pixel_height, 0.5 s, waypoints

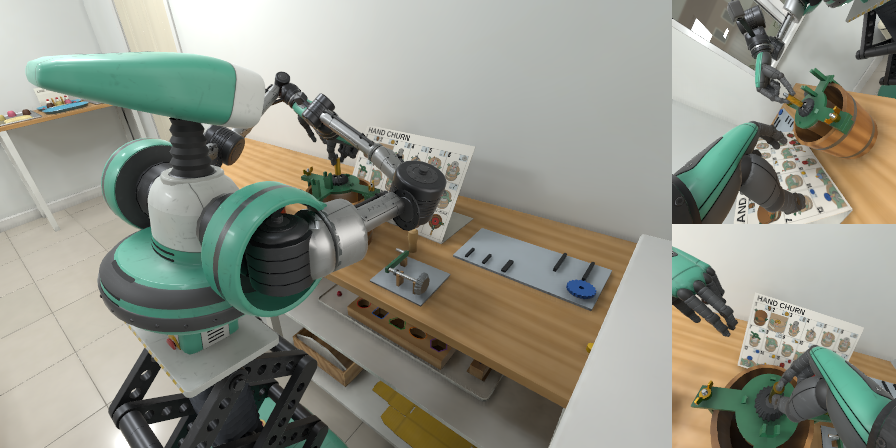R -28 398 1014, -21 93 29, 79 -1 61, 5, tips 16 33 125, 16 60 126, 7 45 63, -10 43 56, -22 42 51. L -88 392 1199, 37 93 -3, -50 23 84, 76, tips 16 -1 124, 24 -93 126, 6 -92 125, -10 -40 66, -21 -39 60. Base. Camera 669, -5 52 86, 100 9 0

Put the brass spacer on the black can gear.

R338163258500500500495t500501500i500499500r500500500l500500500 L319138278500500500499t500500500m500500500r500500500l500500500 B500500500
